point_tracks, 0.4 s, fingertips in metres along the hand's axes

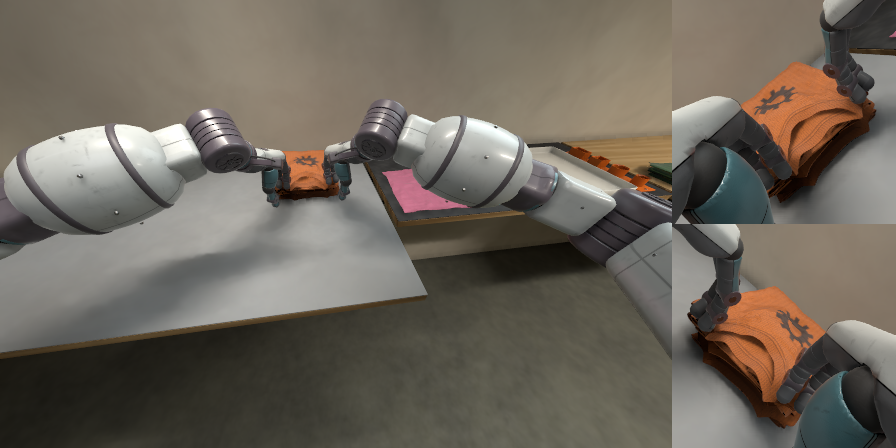R 2 -110 653, -6 64 76, -43 -71 56, 53, tips 21 21 153, 30 95 155, 6 95 155. L -160 -91 636, 3 63 78, -16 77 -62, 53, tips 21 -21 153, 30 -95 155, 6 -95 154. Base. Head -8 42. Camera 1228, 0 -74 -67
0: (338.9, 148.2, 0.561)
1: (341.3, 193.1, 0.632)
2: (330.4, 177.6, 0.673)
3 thumb: (0.021, 0.021, 0.153)
4 index: (0.030, 0.095, 0.155)
5 middle: (0.006, 0.095, 0.155)
10: (267.5, 154.2, 0.543)
11: (274.4, 200.0, 0.613)
12: (282.4, 182.5, 0.658)
13 thumb: (0.021, -0.021, 0.153)
14 index: (0.030, -0.095, 0.155)
15 middle: (0.006, -0.095, 0.154)
base: (0.000, 0.000, 0.000)
head: (-0.142, 0.733)

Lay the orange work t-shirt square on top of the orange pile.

0: (342.4, 137.3, 0.536)
1: (345.3, 186.0, 0.603)
2: (333.5, 171.1, 0.647)
10: (261.8, 143.4, 0.517)
11: (268.8, 193.4, 0.582)
12: (277.9, 176.5, 0.630)
head: (-0.143, 0.733)
